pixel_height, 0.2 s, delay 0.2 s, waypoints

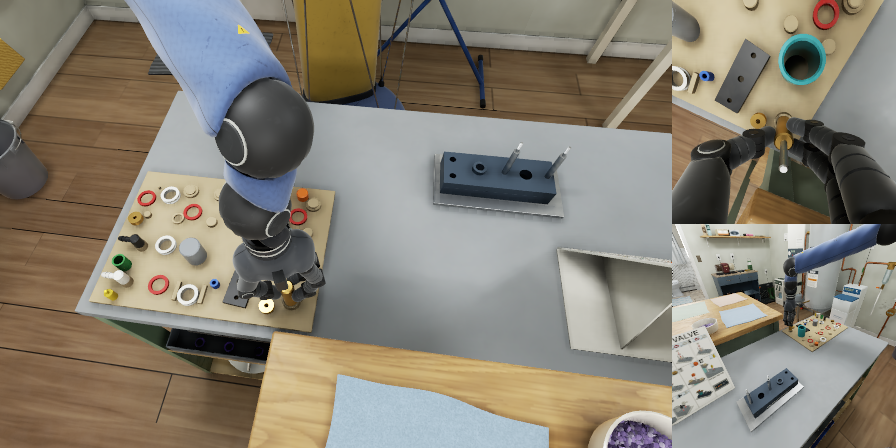R -96 623 224, 0 100 0, 96 0 27, 13, tips 0 -22 176, 15 12 177, -15 14 178. Base. Camera 704, -2 88 48, 100 2 0

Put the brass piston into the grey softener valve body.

R285285090500501500487t500513496i500492497m500489497 B500500500
